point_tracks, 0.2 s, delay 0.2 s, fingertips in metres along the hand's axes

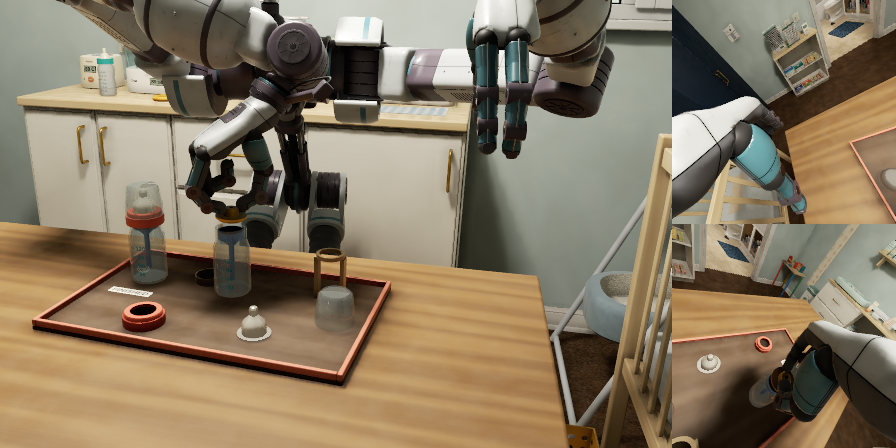R -158 -18 949, -3 94 33, -92 11 -38, 7, tips 24 37 134, 27 73 135, 9 56 78. L 171 -111 717, -2 94 33, 11 -33 94, 119, tips 22 14 152, 30 -130 154, 6 -130 154. Camera 436, 2 -94 -33
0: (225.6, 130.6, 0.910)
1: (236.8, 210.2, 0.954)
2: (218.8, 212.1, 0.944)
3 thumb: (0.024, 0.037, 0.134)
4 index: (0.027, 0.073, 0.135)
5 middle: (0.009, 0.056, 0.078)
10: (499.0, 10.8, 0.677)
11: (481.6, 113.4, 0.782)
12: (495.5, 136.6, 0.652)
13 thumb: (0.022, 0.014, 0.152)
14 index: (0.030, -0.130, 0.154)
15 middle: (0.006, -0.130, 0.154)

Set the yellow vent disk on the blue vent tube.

0: (223.7, 140.4, 0.913)
1: (233.7, 219.5, 0.956)
2: (220.4, 221.1, 0.948)
3 thumb: (0.024, 0.044, 0.131)
4 index: (0.028, 0.067, 0.132)
10: (499.1, 10.6, 0.677)
11: (481.7, 113.3, 0.782)
12: (495.7, 136.5, 0.652)
